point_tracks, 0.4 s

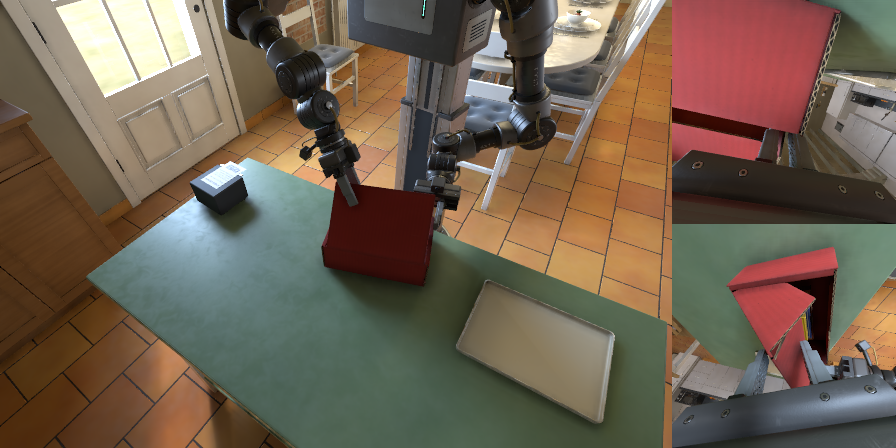R 45 -65 822, 41 86 30, 32 -44 84, 45. L 224 -5 830, -31 72 -62, 95 18 -27, 14. Camera 1509, -6 -70 -71
0: (333.5, 147.3, 0.786)
1: (350.5, 200.3, 0.795)
2: (358.1, 190.0, 0.849)
10: (436.6, 187.7, 0.905)
11: (437.2, 222.2, 0.825)
12: (422.5, 219.6, 0.835)

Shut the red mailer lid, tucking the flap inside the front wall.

0: (335.6, 149.1, 0.806)
1: (351.4, 200.9, 0.805)
2: (358.5, 193.1, 0.862)
10: (441.6, 170.9, 0.949)
11: (442.7, 202.1, 0.870)
12: (428.6, 199.8, 0.879)
